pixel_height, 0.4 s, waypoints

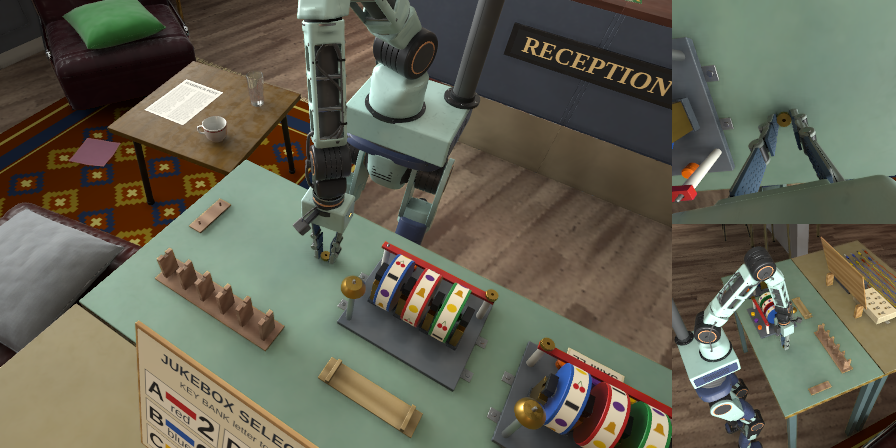R 18 831 620, 1 100 1, -92 0 40, 23. Base. Camera 855, 4 76 65, 100 -5 0

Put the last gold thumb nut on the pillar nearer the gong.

R331240069500486500479 B500500500
